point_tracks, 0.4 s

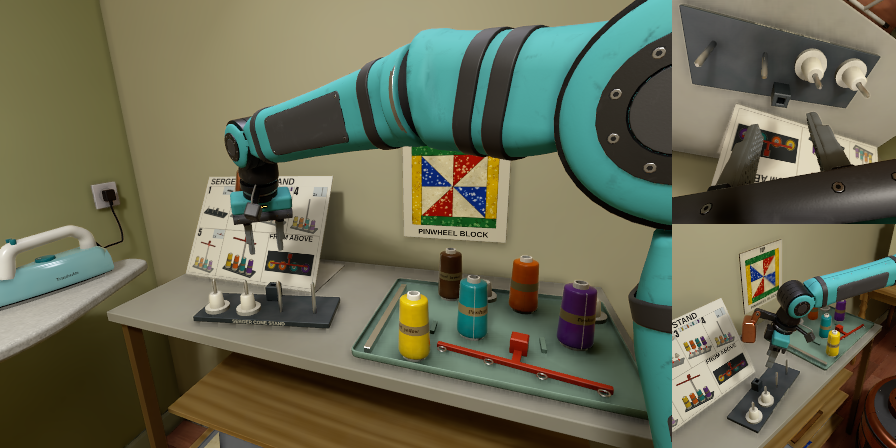R -145 44 740, -2 84 55, -96 13 -23, 46. Camera 379, -6 -97 -25
0: (259.6, 193.3, 0.674)
1: (281.0, 242.2, 0.747)
2: (248.7, 246.7, 0.732)

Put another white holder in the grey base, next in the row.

0: (320.4, 178.5, 0.671)
1: (335.4, 230.0, 0.742)
2: (304.3, 234.6, 0.724)
